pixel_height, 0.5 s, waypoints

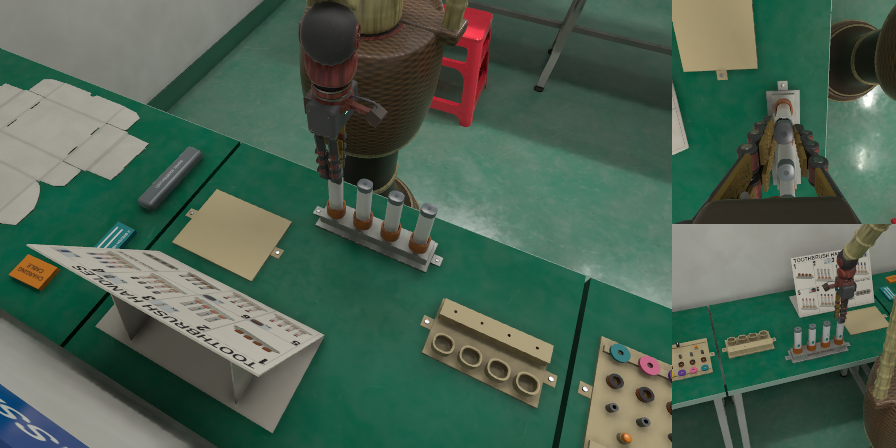R -12 600 527, 1 100 1, 46 -1 89, 24. Base. Camera 787, -1 84 55, 100 2 0

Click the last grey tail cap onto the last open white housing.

R334169175500500500489 B500500500
